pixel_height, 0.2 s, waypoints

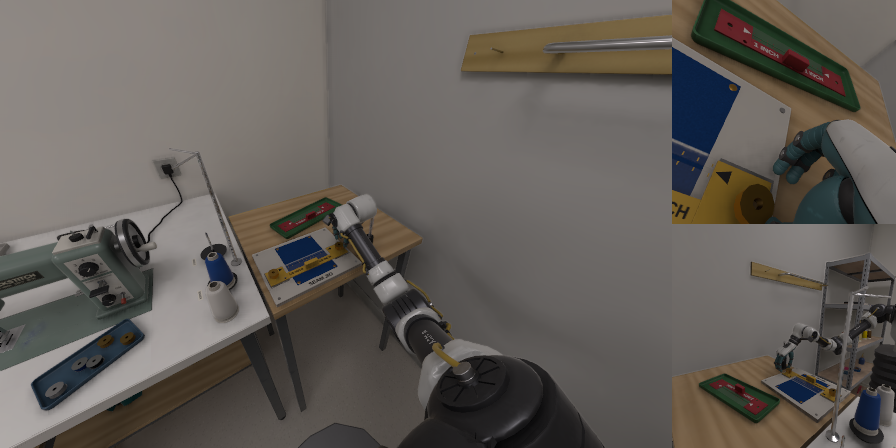R 20 537 655, 0 100 0, -39 -1 92, 37, tips 12 22 124, 24 74 125, 6 74 125, -10 40 66, -21 39 59. Base. Head -38 35. Camera 566, 0 58 82, 100 0 0

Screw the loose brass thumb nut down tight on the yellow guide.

R338243027500500499503t503496500i501500500m500499500r500500500l500500500 B500501500 E503501
